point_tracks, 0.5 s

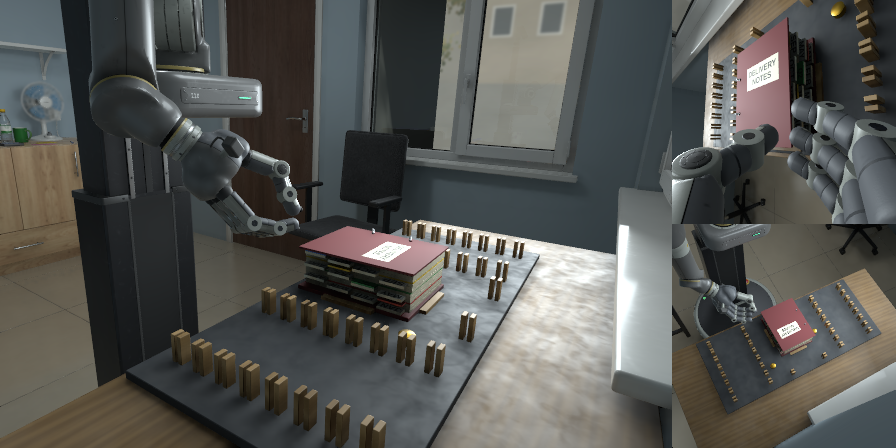R -85 -16 700, 73 56 40, -45 83 -34, 10, tips 0 -18 175, 30 15 178, 0 16 178, -30 16 178. Base. Camera 342, 4 -96 -27
0: (221.1, 168.2, 0.653)
1: (287.2, 205.5, 0.705)
2: (278.1, 220.7, 0.695)
3: (0.000, -0.018, 0.175)
4: (0.030, 0.015, 0.178)
5: (0.000, 0.016, 0.178)
6: (-0.030, 0.016, 0.178)
base: (0.000, 0.000, 0.000)

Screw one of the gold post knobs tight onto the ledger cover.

0: (272.5, 124.2, 0.644)
1: (310.7, 185.7, 0.710)
2: (300.5, 196.1, 0.691)
